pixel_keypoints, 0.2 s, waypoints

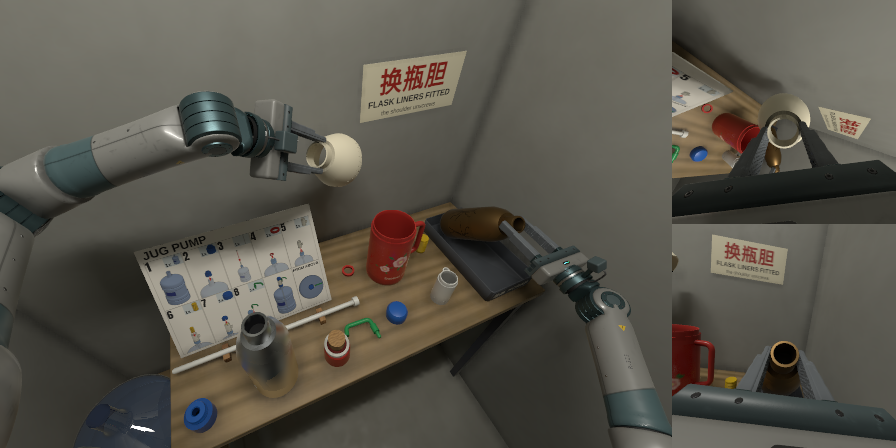R 484 0 774, -35 -70 62, 94 -25 25, 46. L -41 -150 618, 52 -5 85, 11 -99 -12, 56. Base. Camera 766, 0 -70 -71

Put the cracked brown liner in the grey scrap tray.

R717569491667531519683523516 L443380501482372502480418500 B500500500
